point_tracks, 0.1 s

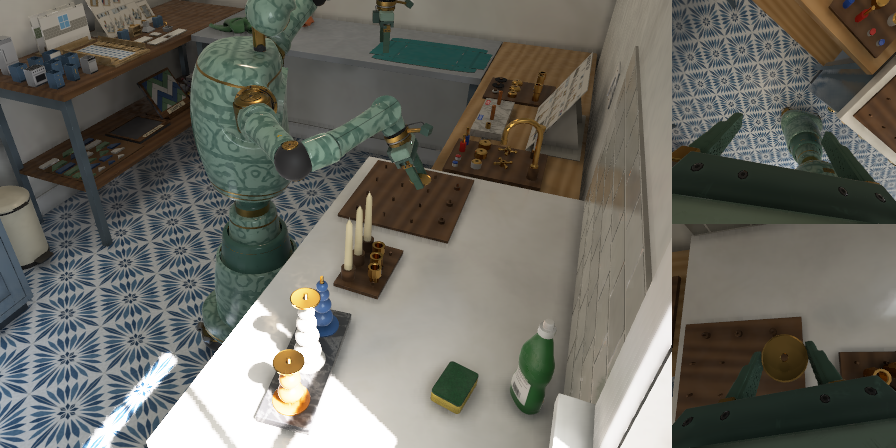R 229 -124 1499, 49 77 41, -23 57 -79, 58. L 173 -646 1978, 0 81 58, 3 58 -81, 110. Base. Camera 945, 1 -81 -59
0: (400.0, 140.6, 1.449)
1: (420.8, 170.2, 1.530)
2: (417.6, 184.8, 1.468)
10: (384.9, 8.1, 1.908)
11: (385.2, 48.8, 1.925)
12: (381.6, 37.2, 2.031)
base: (0.000, 0.000, 0.000)

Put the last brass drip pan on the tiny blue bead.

0: (390.1, 141.3, 1.407)
1: (411.9, 172.3, 1.486)
2: (407.8, 186.8, 1.427)
